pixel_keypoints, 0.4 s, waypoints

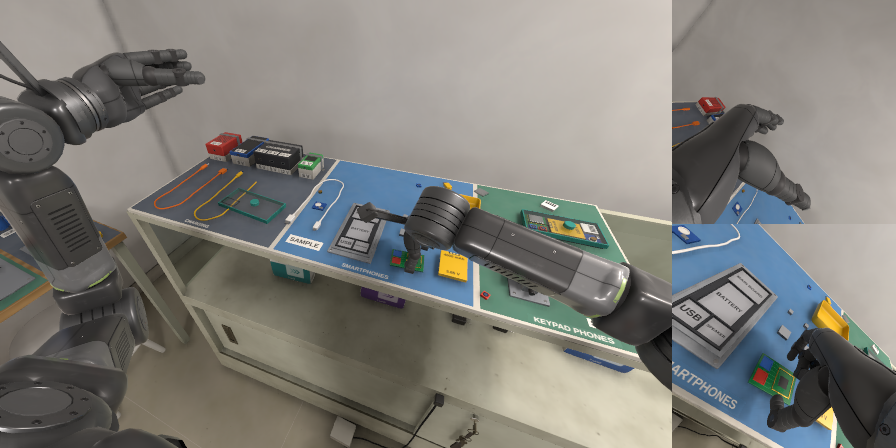R 158 68 597, 1 75 66, 28 -64 72, 34, tips 15 13 110, 15 81 112, 6 44 74, -10 41 66, -21 39 60. L -217 -228 404, 85 -34 40, 52 59 -62, 96, tips 15 12 123, 21 -106 124, 4 -106 125, -13 -107 122, -28 -104 102. Base. Head 22 40. Camera 466, 0 -76 -65

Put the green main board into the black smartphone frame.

R581486512569564507573534514t500499500i500501500m500500500r500499501l500500500 L252281500359282500344253500
